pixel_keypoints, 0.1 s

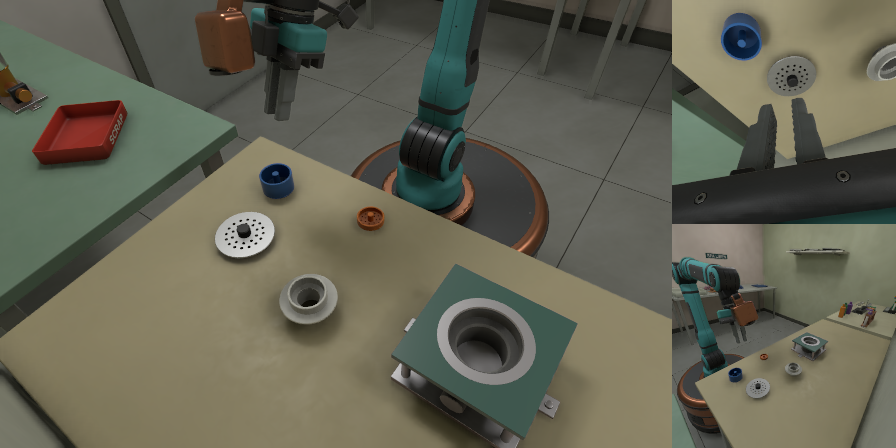R -84 -165 662, -19 83 52, 64 51 -58, 16. Camera 559, -7 -67 -74

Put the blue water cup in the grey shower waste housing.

R464249636436357600450369605
